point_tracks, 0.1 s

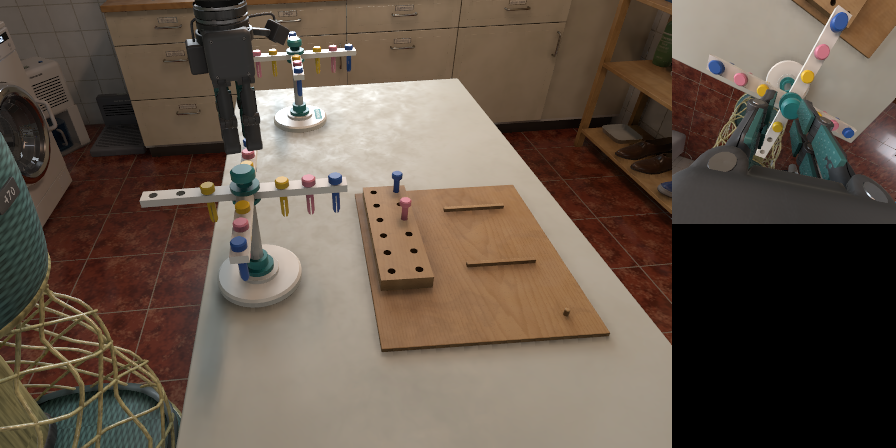R -135 -129 667, 2 79 61, 28 58 -76, 30. Base. Camera 573, -2 -79 -62
0: (225.6, 45.2, 0.593)
1: (237.4, 124.3, 0.686)
2: (242.0, 139.8, 0.648)
base: (0.000, 0.000, 0.000)

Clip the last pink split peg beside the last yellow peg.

0: (248.7, 39.6, 0.600)
1: (255.7, 119.0, 0.692)
2: (266.8, 133.0, 0.656)
